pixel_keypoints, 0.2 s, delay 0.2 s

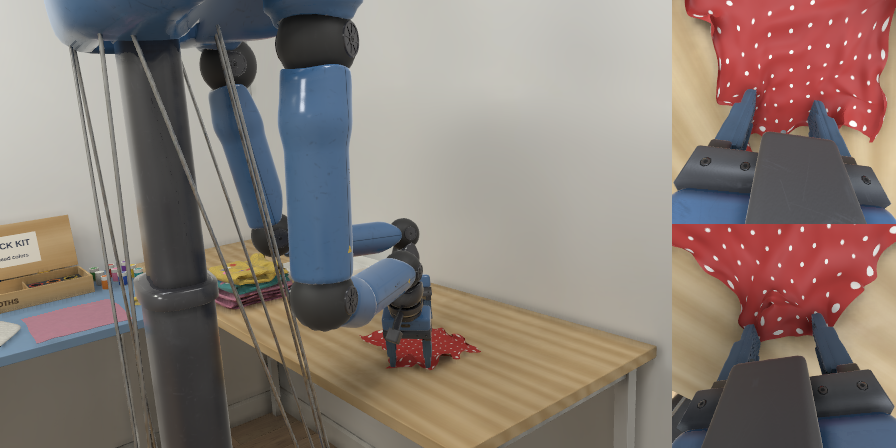R 156 282 1304, 13 87 48, 98 -3 -21, 61. L 183 245 1477, 11 99 0, -98 10 -15, 61. Base. Camera 1368, -7 -98 -20

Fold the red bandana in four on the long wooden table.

R573633499557703495592701503 L570580500557658500593651499 B500500500
